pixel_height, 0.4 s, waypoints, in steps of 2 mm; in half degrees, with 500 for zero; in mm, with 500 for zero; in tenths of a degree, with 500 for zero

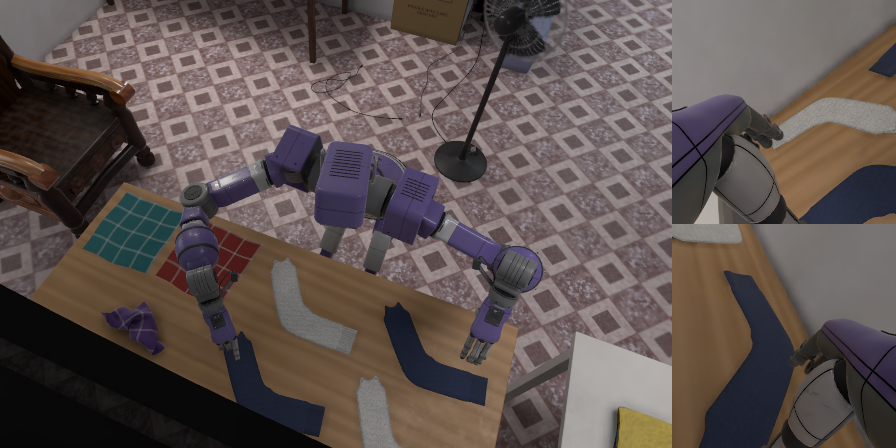R -286 1285 383, -2 100 -7, 41 -6 -91, 72, tips 15 -12 123, 15 106 124, 6 43 75, -10 40 67. L 356 1093 340, 0 100 0, 43 0 90, 96, tips 15 12 123, 21 -106 124, 4 -106 125, -13 -107 122. Base. Camera 2184, 1 86 52, 100 -1 0

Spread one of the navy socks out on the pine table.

R229335446507503498501t500500500i501500500m500500500r500500500 L472334546500500501500 B499500500
